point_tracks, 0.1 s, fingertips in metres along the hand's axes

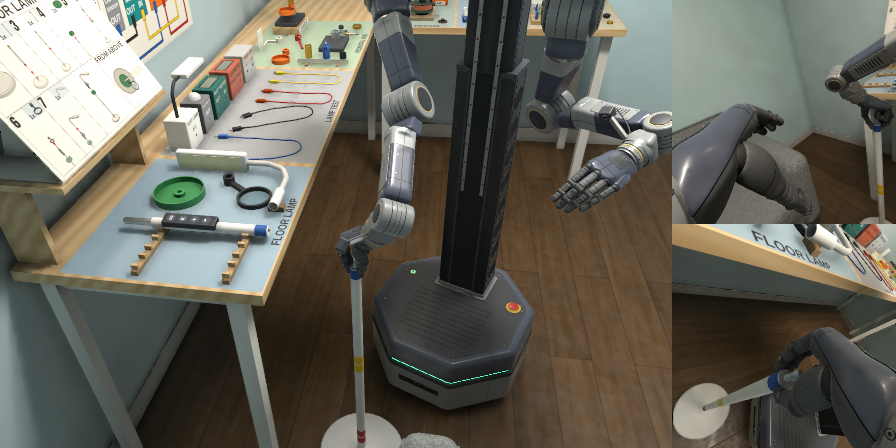R 43 104 1276, 4 80 60, -55 -48 68, 16, tips 11 31 123, 24 60 125, 8 64 125, -10 43 56, -22 42 51. L 463 -50 1130, -60 68 43, 56 -3 83, 96, tips 15 12 123, 21 -106 124, 4 -106 125, -13 -107 122, -28 -104 102. Base. Camera 1604, -5 -80 -60
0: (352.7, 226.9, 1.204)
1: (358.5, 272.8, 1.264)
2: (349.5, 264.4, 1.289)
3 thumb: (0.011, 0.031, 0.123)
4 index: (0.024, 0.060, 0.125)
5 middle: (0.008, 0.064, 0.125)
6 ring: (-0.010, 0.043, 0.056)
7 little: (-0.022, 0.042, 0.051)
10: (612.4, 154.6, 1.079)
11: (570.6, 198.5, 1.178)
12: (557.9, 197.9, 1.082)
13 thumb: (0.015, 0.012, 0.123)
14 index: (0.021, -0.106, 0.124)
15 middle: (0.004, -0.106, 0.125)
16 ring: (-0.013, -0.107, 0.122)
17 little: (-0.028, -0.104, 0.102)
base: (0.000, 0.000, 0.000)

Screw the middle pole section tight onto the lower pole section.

0: (352.9, 226.2, 1.206)
1: (356.9, 270.5, 1.271)
2: (352.0, 265.5, 1.285)
3 thumb: (0.019, 0.063, 0.109)
4 index: (0.021, 0.046, 0.119)
5 middle: (0.006, 0.047, 0.117)
6 ring: (-0.010, 0.044, 0.055)
7 little: (-0.021, 0.042, 0.051)
10: (612.5, 154.3, 1.079)
11: (570.7, 198.3, 1.178)
12: (558.0, 197.7, 1.082)
